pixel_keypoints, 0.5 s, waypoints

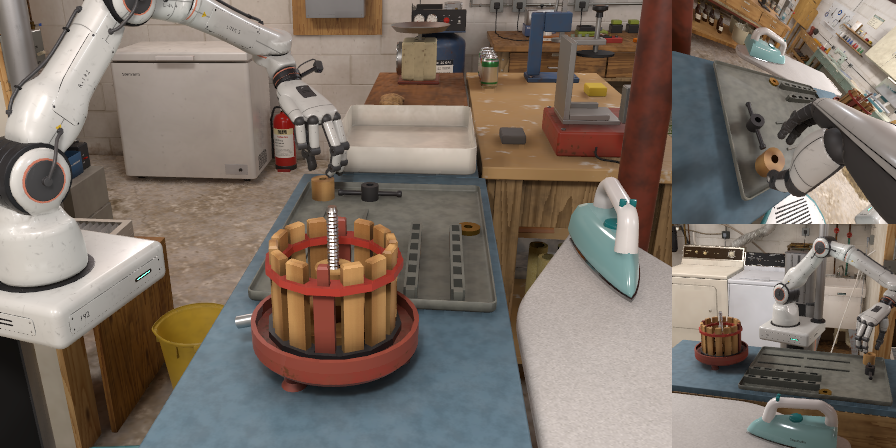R -30 -133 1530, 7 95 31, 59 21 -78, 63, tips 21 24 177, 34 109 178, 9 109 178, -14 57 94, -30 55 85. Base. Camera 538, -2 -93 -38

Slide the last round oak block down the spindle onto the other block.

R482354507476429505496437509t500500500i500500500m500499500r500500500l500500500 B500500500
